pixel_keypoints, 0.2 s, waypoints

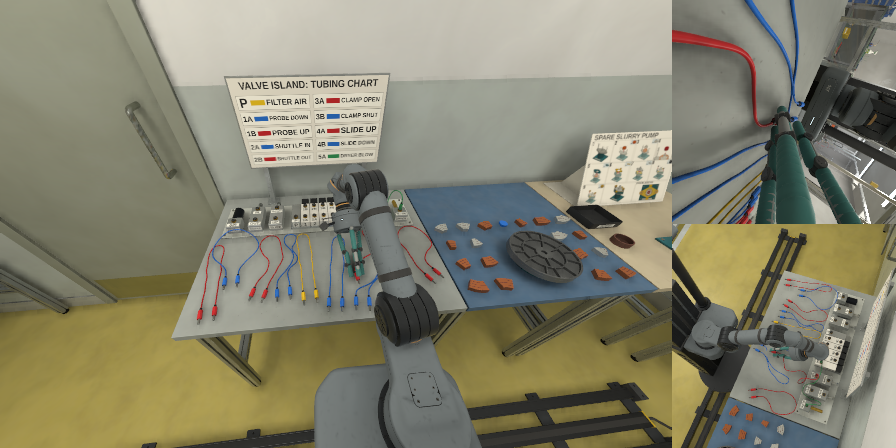R 67 154 718, 17 97 -17, 90 -22 -36, 27. Base. Head -5 44. Camera 632, 0 -72 -69

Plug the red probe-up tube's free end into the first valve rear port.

R513516501517571495523569509
